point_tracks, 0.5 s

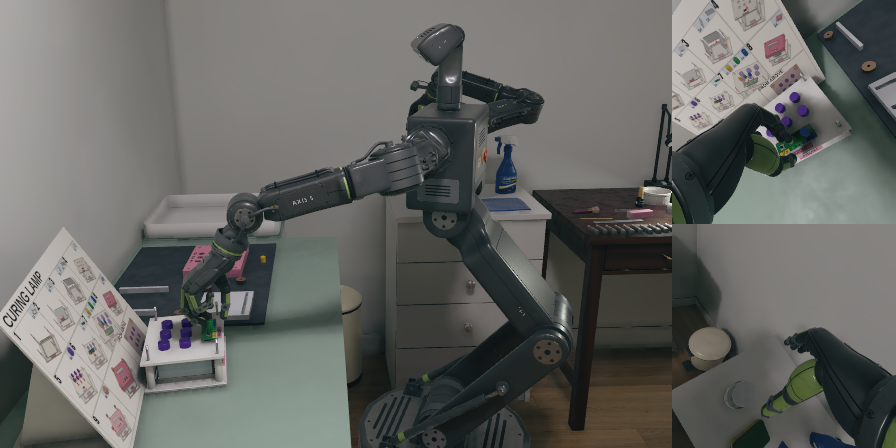R 294 -335 2300, 0 95 32, -48 -28 83, 96, tips 15 -12 123, 21 106 124, 4 106 125, -13 107 122, -28 104 102. L -240 178 1254, 16 93 34, 97 -21 12, 20, tips 15 -26 125, 22 -56 122, 7 -67 126, -10 -40 66, -22 -39 59. Base. Camera 661, -2 -95 -31
0: (419.0, 94.9, 2.261)
1: (427.4, 131.7, 2.252)
2: (408.3, 126.4, 2.349)
3: (0.015, -0.012, 0.123)
4: (0.021, 0.106, 0.124)
5: (0.004, 0.106, 0.125)
6: (-0.013, 0.107, 0.122)
7: (-0.028, 0.104, 0.102)
10: (197.0, 258.5, 1.213)
11: (221.7, 312.2, 1.257)
12: (201.1, 316.9, 1.252)
13: (0.015, -0.026, 0.125)
14: (0.022, -0.056, 0.122)
15: (0.007, -0.067, 0.126)
16: (-0.010, -0.040, 0.066)
17: (-0.022, -0.039, 0.059)
base: (0.000, 0.000, 0.000)

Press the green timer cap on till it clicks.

0: (418.6, 94.5, 2.258)
1: (427.1, 131.3, 2.249)
2: (408.0, 126.0, 2.346)
10: (198.6, 259.0, 1.214)
11: (229.9, 310.8, 1.257)
12: (201.8, 318.4, 1.252)
14: (0.026, -0.087, 0.127)
16: (-0.010, -0.040, 0.065)
17: (-0.022, -0.039, 0.060)
base: (0.000, 0.000, 0.001)
